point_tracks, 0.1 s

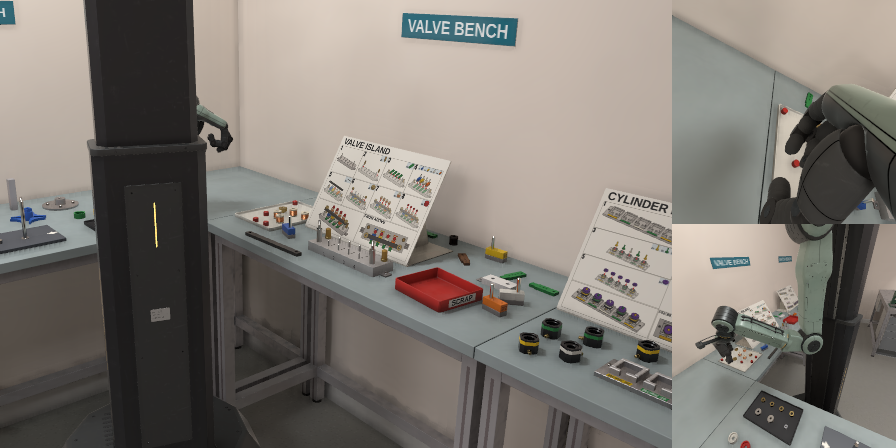R -391 -221 2174, -4 95 30, 92 -8 39, 17, tips 22 31 129, 23 82 130, 7 52 90, -13 49 80. Base. Camera 666, 3 -95 -31
0: (210.0, 114.5, 2.138)
1: (204.6, 153.0, 2.166)
2: (216.3, 152.4, 2.181)
3: (0.022, 0.031, 0.129)
4: (0.023, 0.082, 0.130)
5: (0.007, 0.052, 0.090)
6: (-0.013, 0.049, 0.080)
base: (0.000, 0.000, 0.000)

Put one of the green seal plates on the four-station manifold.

0: (225.9, 117.3, 2.149)
1: (220.7, 155.4, 2.181)
2: (232.7, 155.0, 2.191)
4: (0.023, 0.082, 0.131)
5: (0.008, 0.052, 0.089)
6: (-0.013, 0.048, 0.079)
